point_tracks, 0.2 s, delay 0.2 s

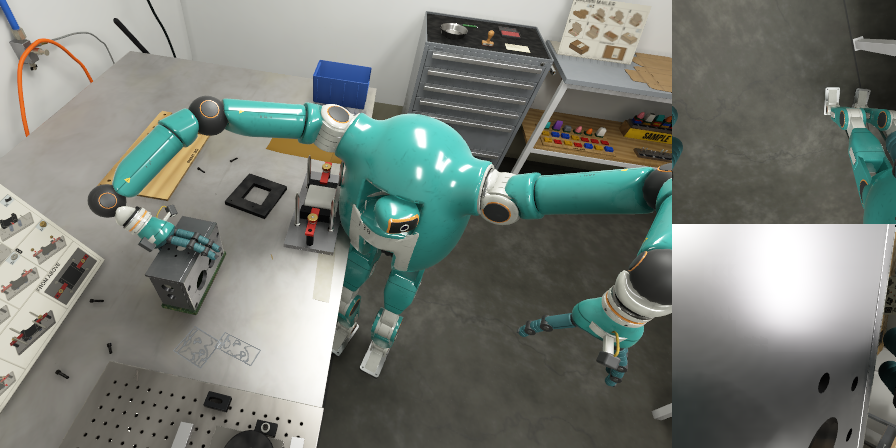R -336 89 921, 67 59 45, 71 -37 -60, 120, tips 0 -68 146, 12 70 147, -12 70 147. L 407 224 662, -7 66 74, -86 -42 29, 126, tips 0 75 145, 12 -74 147, -12 -74 147. Base. Camera 1804, 8 -66 -75
0: (153.3, 230.7, 0.867)
1: (183.4, 267.8, 0.962)
2: (212.1, 250.1, 0.879)
3: (0.000, -0.068, 0.146)
4: (0.012, 0.070, 0.147)
5: (-0.012, 0.070, 0.147)
10: (609.2, 317.9, 0.573)
11: (525.2, 329.9, 0.683)
12: (611.8, 372.7, 0.641)
13: (0.000, 0.075, 0.145)
14: (0.012, -0.074, 0.147)
15: (-0.012, -0.074, 0.147)
base: (0.000, 0.000, 0.000)

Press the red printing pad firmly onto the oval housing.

0: (153.3, 230.7, 0.867)
1: (188.2, 264.8, 0.947)
2: (206.4, 253.5, 0.894)
3: (0.000, -0.012, 0.146)
4: (0.012, 0.069, 0.147)
